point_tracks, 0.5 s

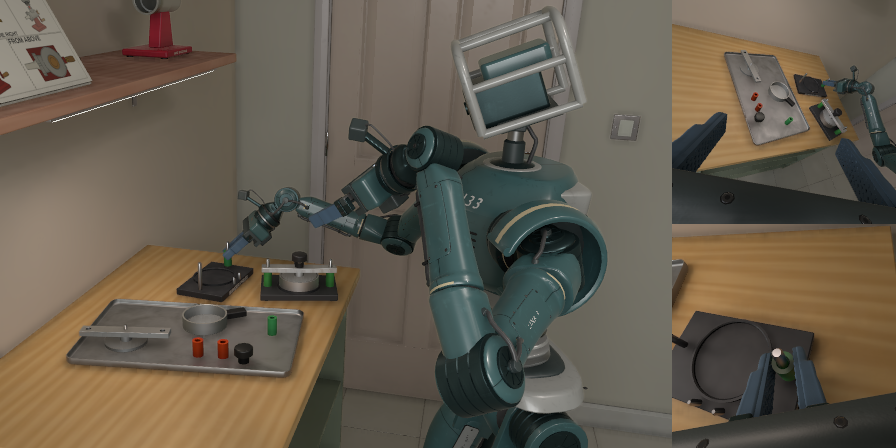R -279 74 1809, -75 66 11, -15 -33 93, 20. L 8 -36 1095, -60 29 75, 58 -49 65, 110. Base. Camera 737, 4 -94 -33
0: (261.4, 221.0, 1.796)
1: (227.5, 254.3, 1.791)
2: (227.3, 248.6, 1.828)
10: (390.3, 174.1, 1.005)
11: (362.9, 181.5, 1.137)
12: (315.0, 220.2, 1.052)
base: (0.000, 0.000, 0.000)

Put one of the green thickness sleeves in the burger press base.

0: (261.1, 222.8, 1.797)
1: (227.5, 256.0, 1.795)
2: (227.4, 251.0, 1.827)
10: (390.3, 174.1, 1.005)
11: (363.0, 181.5, 1.137)
12: (315.1, 220.2, 1.052)
